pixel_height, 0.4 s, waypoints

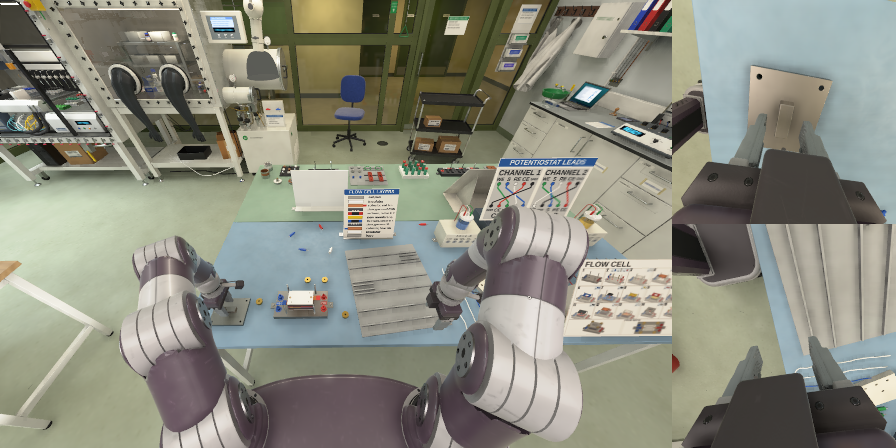R 311 694 313, 0 100 1, -1 -1 100, 64. L -419 819 402, 0 100 1, -1 -1 100, 46. Base. Camera 868, 0 69 72, 100 0 0

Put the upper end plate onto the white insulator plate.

R434314174 L227308027500500500500 B500500500
